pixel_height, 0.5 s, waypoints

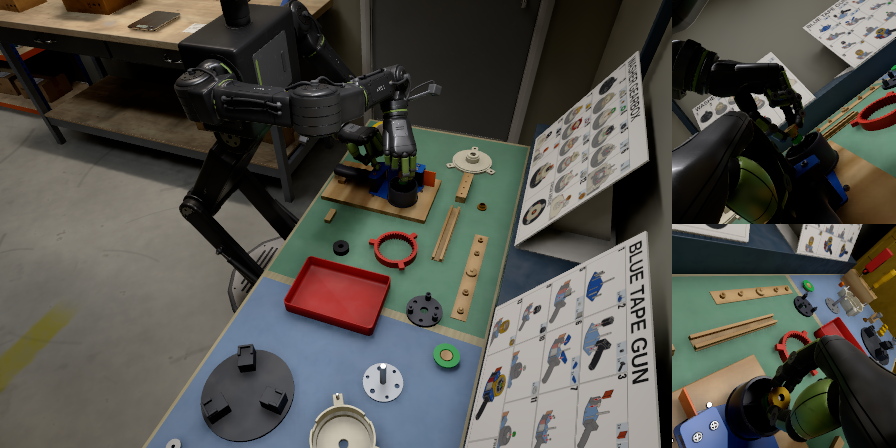R 124 693 874, 0 100 -1, 10 -1 -99, 18, tips 15 29 124, 24 60 126, 6 63 126, -10 43 56, -22 42 51. L 59 719 937, 50 75 -43, -59 66 47, 0, tips 21 -44 80, 17 -46 124, 6 -44 74, -10 -40 66, -22 -38 60. Base. Camera 799, -5 70 71, 100 7 0

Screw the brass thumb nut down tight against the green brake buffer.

R404171107500500500507t500496500i500504500m500505500r500500500l500500500 L376168071502500501500t501500501i500504498m500500500r500500501l500500501 B500500500
